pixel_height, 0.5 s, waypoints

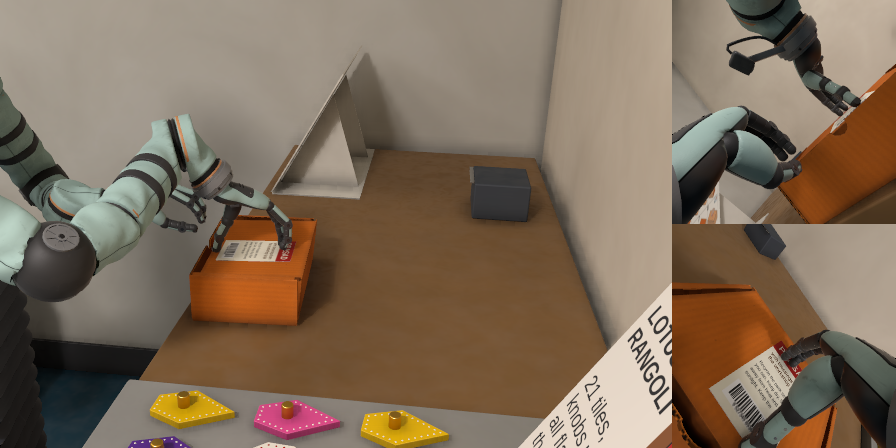R -117 473 1061, 6 100 1, 98 -7 18, 81, tips 13 -20 99, 18 81 105, 3 82 104. L -224 471 1141, 80 60 7, -59 80 -6, 8, tips 13 -30 103, 17 -50 105, 4 -52 104. Base. Camera 556, 1 38 92, 100 -2 0

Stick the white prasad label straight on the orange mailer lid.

R255246078500500501500t499511505i500509499m500515501 L193253053500518516492t500494502i500508501m500509501 B500500500
